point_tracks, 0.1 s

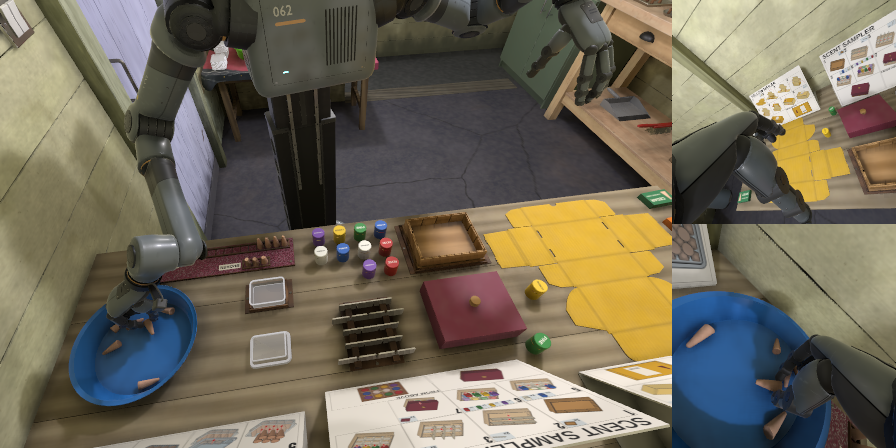R -435 217 726, 3 61 79, -95 27 -18, 4, tips 17 32 124, 25 60 125, 6 44 70, -13 40 62. L 443 -280 636, 1 63 78, -50 -67 55, 96, tips 17 13 122, 29 -106 123, 6 -107 125, -18 -107 121. Base. Camera 1551, -1 -62 -78
0: (113.7, 295.2, 0.631)
1: (149.6, 316.3, 0.728)
2: (138.6, 319.7, 0.724)
3: (0.017, 0.032, 0.124)
4: (0.025, 0.060, 0.125)
5: (0.006, 0.044, 0.070)
6: (-0.013, 0.040, 0.062)
10: (594.5, 14.2, 0.542)
11: (532.5, 70.8, 0.667)
12: (584.1, 95.7, 0.604)
13: (0.017, 0.013, 0.122)
14: (0.029, -0.106, 0.123)
15: (0.006, -0.107, 0.125)
16: (-0.018, -0.107, 0.121)
base: (0.000, 0.000, 0.000)

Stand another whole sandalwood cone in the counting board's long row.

0: (111.1, 285.9, 0.615)
1: (147.3, 308.7, 0.712)
2: (137.8, 312.1, 0.708)
3: (0.017, 0.035, 0.124)
4: (0.025, 0.057, 0.124)
5: (0.006, 0.044, 0.071)
6: (-0.013, 0.040, 0.063)
10: (594.5, 14.2, 0.543)
11: (532.5, 70.7, 0.668)
12: (584.1, 95.6, 0.604)
